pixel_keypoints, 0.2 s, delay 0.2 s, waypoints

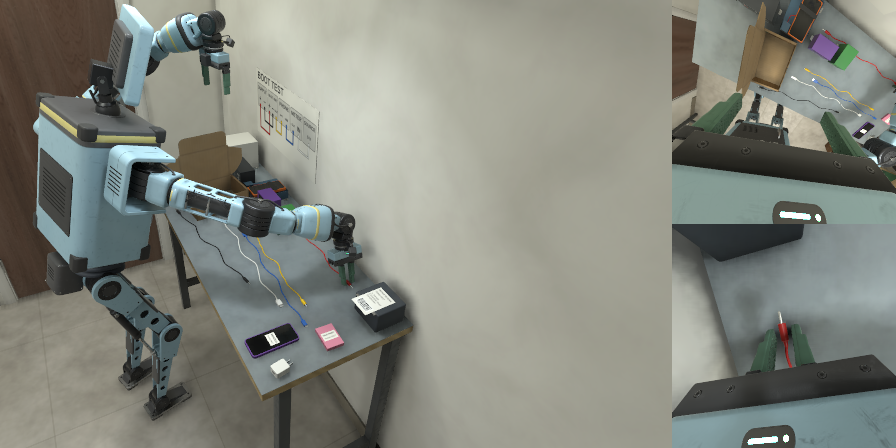R 41 194 1549, 11 95 29, -85 24 -47, 22. L -420 -485 1580, -7 82 57, 73 44 -53, 110. Base. Camera 1907, 7 -82 -57

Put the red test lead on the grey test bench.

R507534500513580497509584504 L378241500392301500370286500 B500500500
